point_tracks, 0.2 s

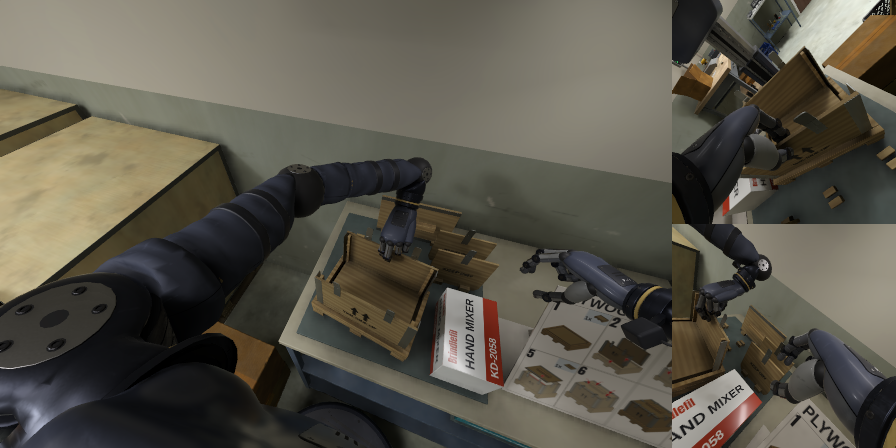R 396 113 497, -22 39 89, -11 -92 37, 32, tips 15 23 125, 24 70 125, 7 70 125, -10 40 66, -21 39 59. L 141 78 680, 5 73 69, 47 -62 63, 2, tips 15 -38 124, 23 -55 125, 6 -55 124, -10 -43 56, -22 -42 51. Base. Camera 734, 0 -67 -74
0: (606.3, 265.7, 0.390)
1: (539.9, 293.5, 0.488)
2: (529.1, 267.0, 0.507)
3: (0.015, 0.023, 0.125)
4: (0.024, 0.070, 0.125)
5: (0.007, 0.070, 0.125)
6: (-0.010, 0.040, 0.066)
7: (-0.021, 0.039, 0.059)
10: (391.8, 219.3, 0.597)
11: (388.4, 249.0, 0.687)
12: (385.7, 254.6, 0.673)
13: (0.015, -0.038, 0.124)
14: (0.023, -0.055, 0.125)
15: (0.006, -0.055, 0.124)
16: (-0.010, -0.043, 0.056)
17: (-0.022, -0.042, 0.051)
base: (0.000, 0.000, 0.000)

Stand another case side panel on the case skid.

0: (606.2, 265.4, 0.390)
1: (539.8, 293.3, 0.488)
2: (529.1, 266.8, 0.507)
6: (-0.010, 0.040, 0.065)
10: (391.8, 220.1, 0.599)
11: (388.4, 249.5, 0.689)
12: (385.5, 255.5, 0.674)
13: (0.015, -0.037, 0.124)
14: (0.023, -0.056, 0.125)
15: (0.007, -0.057, 0.124)
16: (-0.010, -0.043, 0.055)
17: (-0.021, -0.041, 0.051)
base: (0.000, 0.000, -0.001)
